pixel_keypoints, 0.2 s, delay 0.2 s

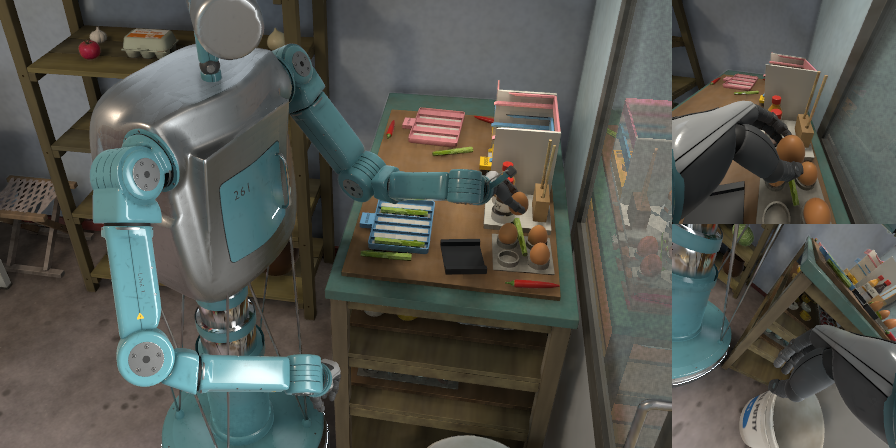R -24 369 1447, 3 80 59, 42 -55 72, 19, tips 15 30 124, 24 64 125, 6 64 126. L 411 -50 1577, 76 49 43, 9 57 -82, 38, tips 15 -19 125, 24 -72 125, 6 -73 125. Base. Camera 1836, -3 -81 -59

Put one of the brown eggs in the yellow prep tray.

R485702500482773498492749502t500500500i500500500m500500500 L652345515688402507687388499t501494499i499502500m500504499 B500500500
